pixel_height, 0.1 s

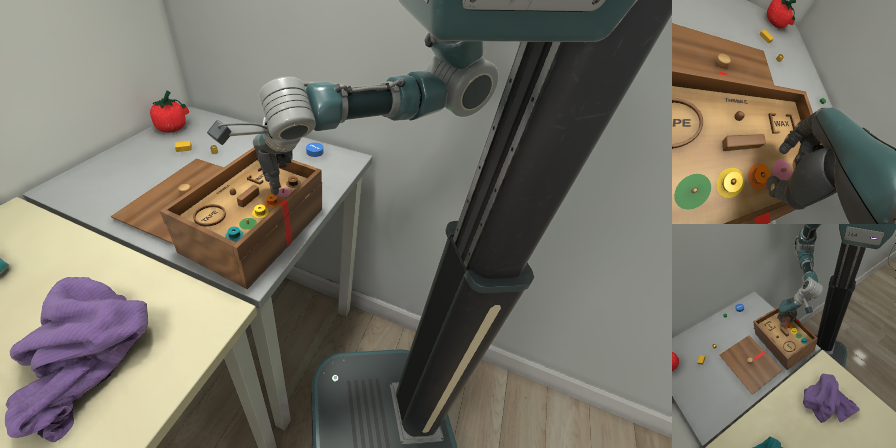R -120 423 589, 0 100 0, -40 0 92, 18, tips 15 23 124, 15 70 125, 7 43 73, -10 40 64, -21 39 58. Base. Camera 550, 2 67 74, 100 -3 0

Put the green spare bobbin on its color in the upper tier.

R272161145500509500501t500499500i500500500m500501501r500500502l500500500 B500500500
